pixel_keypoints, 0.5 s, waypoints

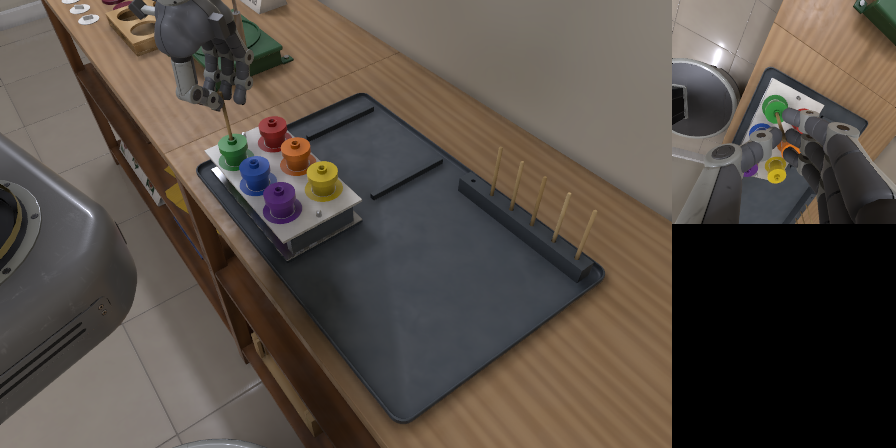R -186 -210 889, 15 57 81, 49 -75 44, 2, tips 0 -15 176, 30 6 177, 0 11 179, -30 10 178. Camera 690, -6 -68 -73

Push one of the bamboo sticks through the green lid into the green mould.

R365257548387348544393338542t500502500i500501501m500497499r500501500
